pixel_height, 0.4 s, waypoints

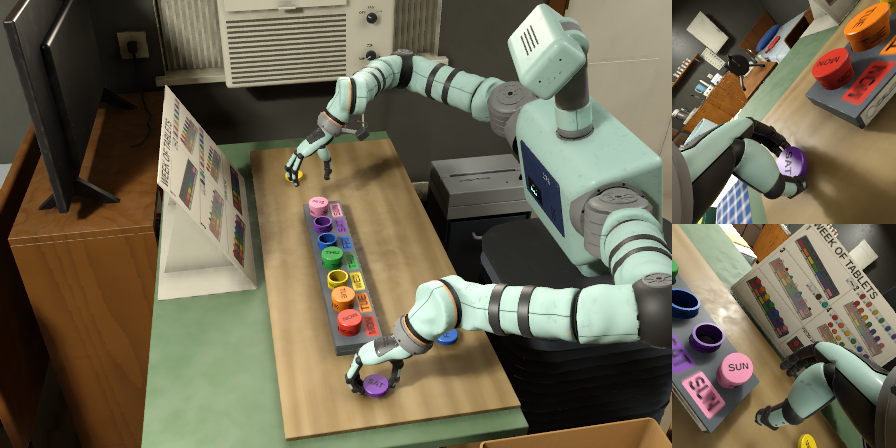R -61 777 1284, 0 100 0, -95 0 -32, 58, tips 13 4 105, 18 74 105, 3 75 105. L 57 847 752, 0 100 0, 100 0 8, 37, tips 13 -14 104, 18 -63 105, 3 -63 105. Base. Camera 871, -1 57 82, 100 1 0

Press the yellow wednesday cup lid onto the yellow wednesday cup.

R298158092500505500501t499500500i500501500m500501500 L372347081500502500485t501489498i500508499m500504499 B500500500
